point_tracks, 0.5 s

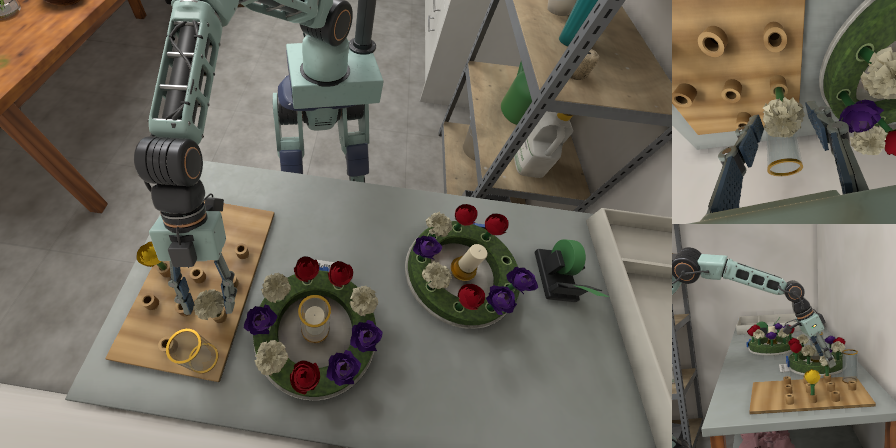R -239 146 619, -2 83 55, 100 -1 5, 63. Base. Camera 716, 4 -53 -85
0: (193.6, 250.3, 0.552)
1: (184.5, 301.2, 0.616)
2: (229.9, 300.3, 0.621)
base: (0.000, 0.000, 0.000)

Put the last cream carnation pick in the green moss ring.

0: (193.4, 250.1, 0.552)
1: (187.8, 301.0, 0.616)
2: (226.2, 300.3, 0.620)
